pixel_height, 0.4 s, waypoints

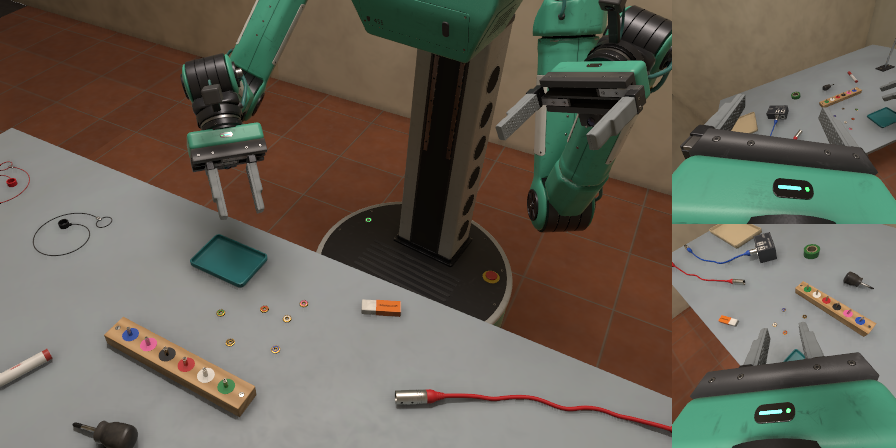R -141 581 669, 25 57 -78, -94 -5 -34, 44. L 244 385 575, -70 20 -69, -59 38 71, 110. Camera 735, 0 68 74, 100 0 0

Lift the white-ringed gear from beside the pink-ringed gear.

R285292047517509499500 L548131350500500500500
